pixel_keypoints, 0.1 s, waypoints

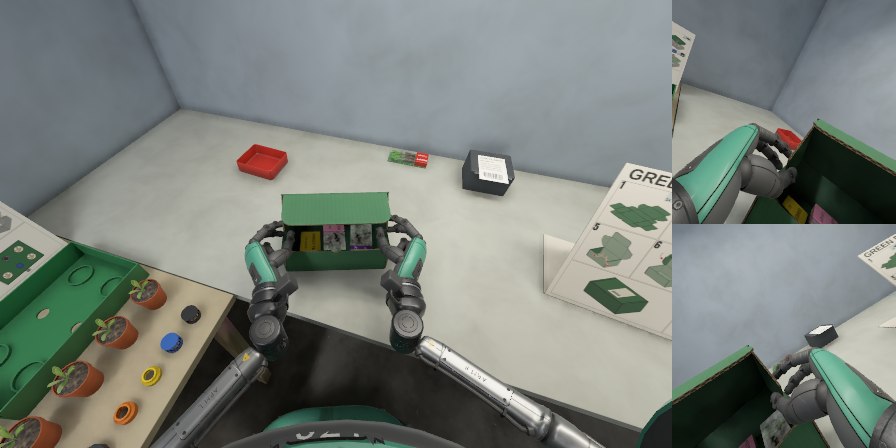R 108 14 595, -44 -49 75, 82 -55 13, 12, tips 20 37 123, 32 69 126, 2 59 125, -10 42 56, -22 41 51. L -109 23 588, 40 -47 79, 83 55 -9, 11, tips 20 -38 124, 25 -68 127, 1 -61 125, -10 -42 57, -22 -42 52. Base. Head -3 46. Camera 576, 0 -64 -76

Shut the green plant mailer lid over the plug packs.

R585556498537519495559497501t496482501i495509499m502517500r500499505l500499504 L412562500460526496438502502t495520501i499491498m503483501r500502506l501501503 B500500500 E496499
